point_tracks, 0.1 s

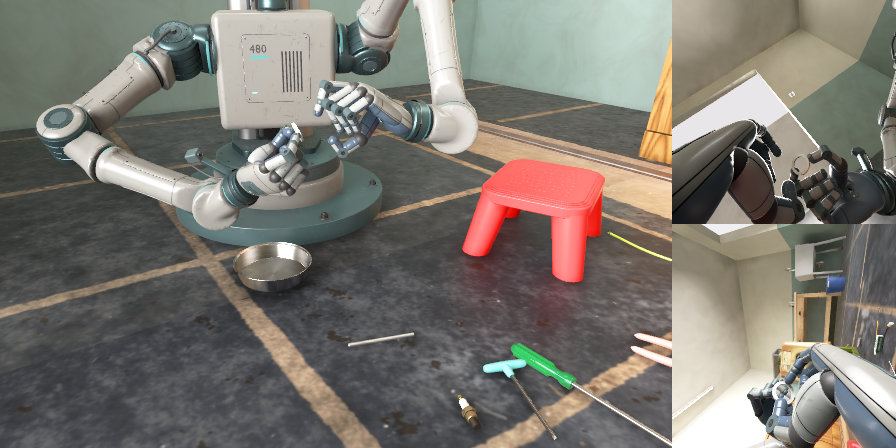R -55 -142 745, 68 -73 -9, 31 40 -86, 6, tips 17 29 104, 18 66 105, 7 34 77, -8 29 69, -17 31 62. L -24 -140 740, -84 54 -7, 44 75 50, 18, tips 16 -22 104, 17 -73 105, 7 -36 87, -9 -31 78, -18 -32 70. Camera 505, 0 -91 -42
0: (245.9, 187.4, 0.756)
1: (296.5, 127.4, 0.757)
2: (300.7, 131.3, 0.734)
3: (0.017, 0.029, 0.104)
4: (0.018, 0.066, 0.105)
5: (0.007, 0.034, 0.077)
6: (-0.008, 0.029, 0.069)
7: (-0.017, 0.031, 0.062)
10: (385.3, 88.7, 0.748)
11: (324.4, 140.4, 0.749)
12: (313.0, 119.3, 0.730)
13: (0.016, -0.022, 0.104)
14: (0.017, -0.073, 0.105)
15: (0.007, -0.036, 0.087)
16: (-0.009, -0.031, 0.078)
17: (-0.018, -0.032, 0.070)

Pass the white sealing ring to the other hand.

0: (245.9, 187.4, 0.756)
1: (296.8, 127.7, 0.755)
2: (300.4, 131.0, 0.736)
3: (0.017, 0.031, 0.103)
4: (0.019, 0.063, 0.104)
6: (-0.008, 0.029, 0.068)
7: (-0.016, 0.031, 0.063)
10: (373.0, 90.1, 0.753)
11: (310.8, 138.6, 0.749)
12: (301.3, 120.0, 0.733)
13: (0.017, -0.026, 0.103)
14: (0.018, -0.069, 0.104)
15: (0.007, -0.036, 0.086)
16: (-0.009, -0.031, 0.077)
17: (-0.018, -0.032, 0.071)
